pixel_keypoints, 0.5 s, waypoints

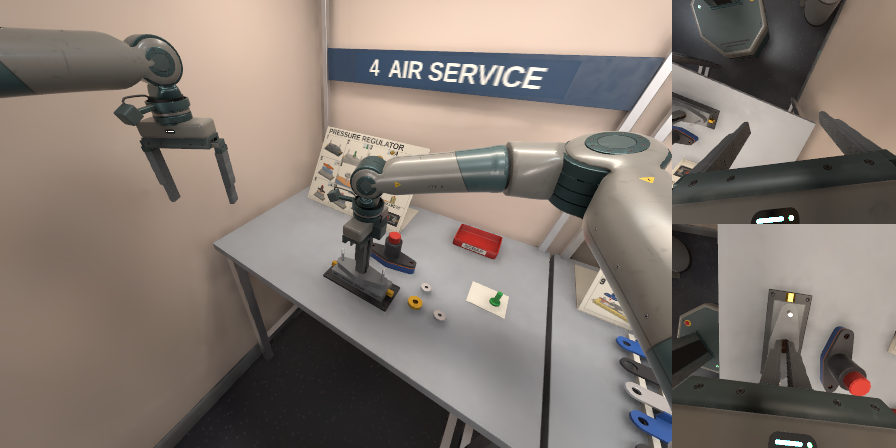R 70 111 657, 0 79 61, 59 -49 64, 10. L -304 -64 566, 0 80 60, -100 -4 5, 128. Base. Camera 1403, 0 -80 -60

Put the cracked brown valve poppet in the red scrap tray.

R529492464524550473528544464 L348379500336455500399458500 B500500500
